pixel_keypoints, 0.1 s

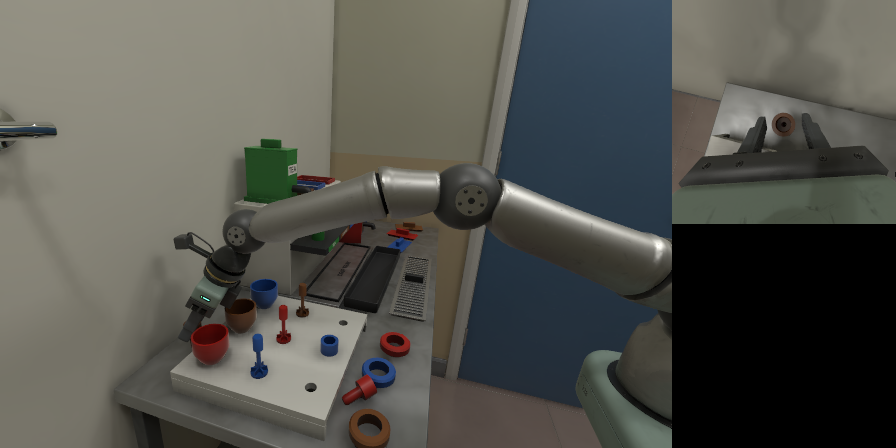R -275 193 620, -53 81 26, 0 -31 95, 50. Base. Camera 437, 3 -95 -31

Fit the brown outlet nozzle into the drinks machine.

R384577499354656531360641470 B500500500
